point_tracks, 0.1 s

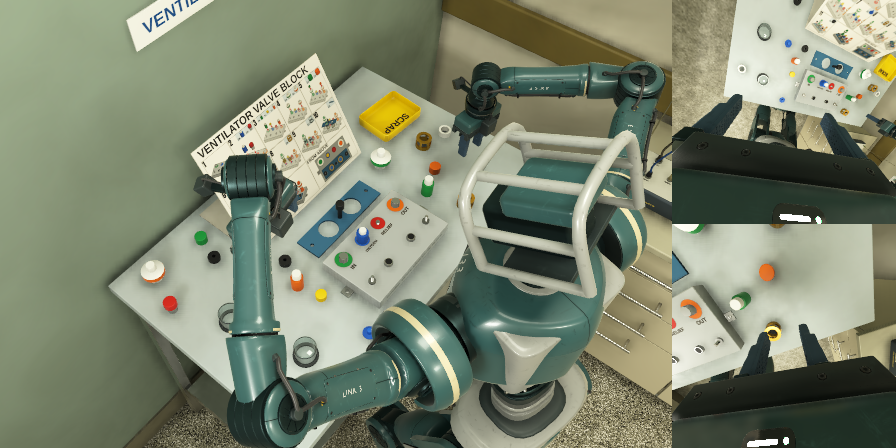R 324 -189 1534, 1 57 82, 75 -54 37, 41. L -106 17 1028, 4 37 93, 53 -79 30, 110. Base. Camera 1299, -1 -58 -82
0: (477.9, 109.1, 1.435)
1: (460.4, 151.1, 1.523)
2: (477.6, 138.5, 1.545)
10: (258.7, 203.9, 0.916)
11: (291.8, 202.0, 1.047)
12: (246.8, 266.2, 1.008)
base: (0.000, 0.000, 0.000)

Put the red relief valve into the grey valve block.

0: (477.9, 109.2, 1.435)
1: (460.4, 151.1, 1.523)
2: (477.6, 138.5, 1.545)
10: (219.3, 227.2, 0.905)
11: (250.9, 211.0, 1.036)
12: (218.8, 284.6, 1.004)
